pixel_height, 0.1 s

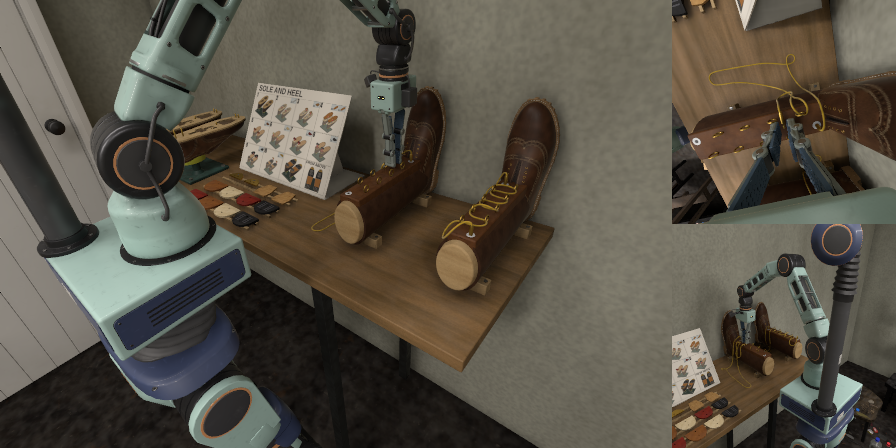R 110 366 853, 0 100 0, 66 0 75, 13. Base. Camera 534, -4 54 84, 100 8 0

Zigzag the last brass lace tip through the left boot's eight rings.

R391148187500500500503 B500500500
